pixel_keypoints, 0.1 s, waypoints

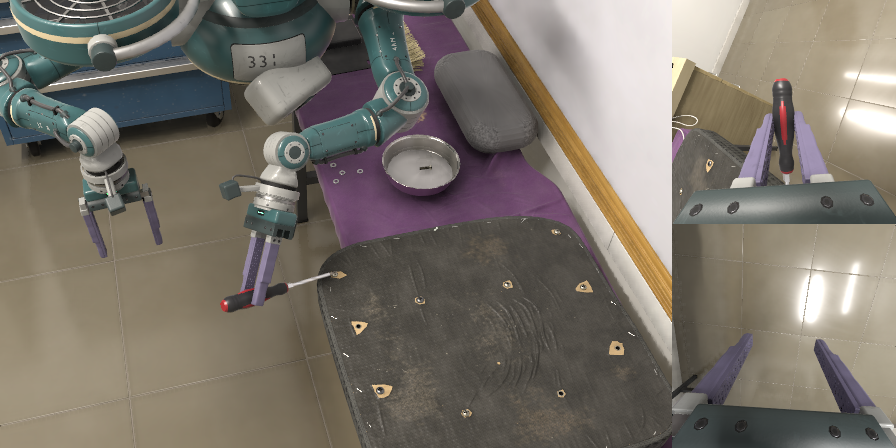R -341 31 1390, 7 72 69, -96 23 -15, 80. L -129 110 1299, -23 97 3, -62 -18 76, 24. Camera 1170, 1 -66 -75

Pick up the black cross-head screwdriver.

R278445500325516500266537500 L435502494419615488432620495
